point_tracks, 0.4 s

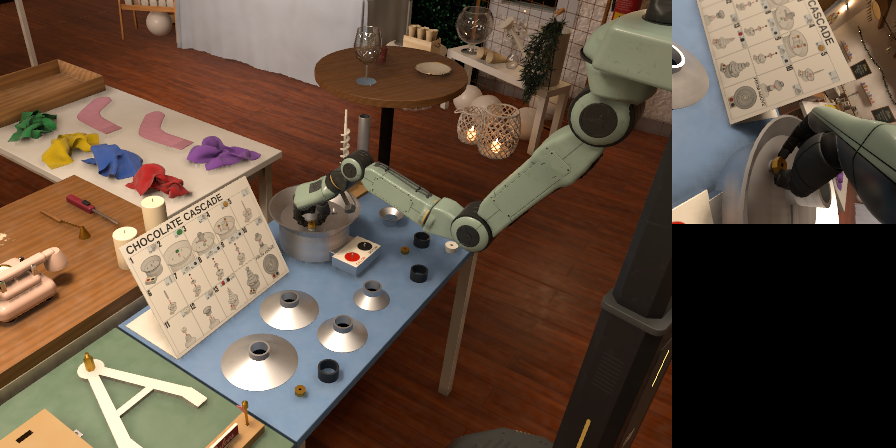R -71 -5 1772, -1 59 81, -100 -6 4, 8, tips 13 36 148, 22 73 149, 9 54 75, -13 51 67. Base. Camera 1113, 3 -83 -56
0: (309.0, 194.7, 1.675)
1: (314.9, 221.4, 1.772)
2: (305.1, 220.8, 1.773)
3: (0.013, 0.036, 0.148)
4: (0.022, 0.073, 0.149)
5: (0.009, 0.054, 0.075)
6: (-0.013, 0.051, 0.067)
base: (0.000, 0.000, 0.000)

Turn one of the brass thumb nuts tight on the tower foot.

0: (307.7, 194.2, 1.676)
1: (313.8, 220.9, 1.772)
2: (306.9, 220.2, 1.774)
3: (0.031, 0.074, 0.133)
4: (0.026, 0.045, 0.138)
5: (0.008, 0.054, 0.075)
6: (-0.013, 0.051, 0.068)
